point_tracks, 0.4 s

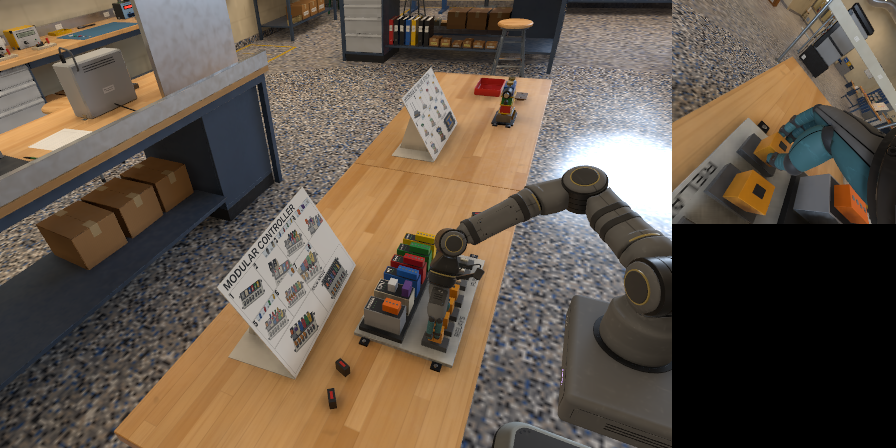R 241 255 1009, 6 80 59, -45 55 -70, 18, tips 13 24 104, 19 54 105, 4 55 105. Base. Camera 889, -7 -80 -60
0: (439.9, 294.0, 0.938)
1: (437.7, 323.3, 1.022)
2: (433.2, 335.0, 0.996)
3: (0.013, 0.024, 0.104)
4: (0.019, 0.054, 0.105)
5: (0.004, 0.055, 0.105)
base: (0.000, 0.000, 0.000)

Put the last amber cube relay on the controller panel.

0: (439.8, 299.9, 0.948)
1: (436.8, 330.7, 1.028)
2: (434.2, 337.8, 1.011)
3: (0.015, 0.049, 0.095)
4: (0.017, 0.039, 0.099)
5: (0.003, 0.047, 0.102)
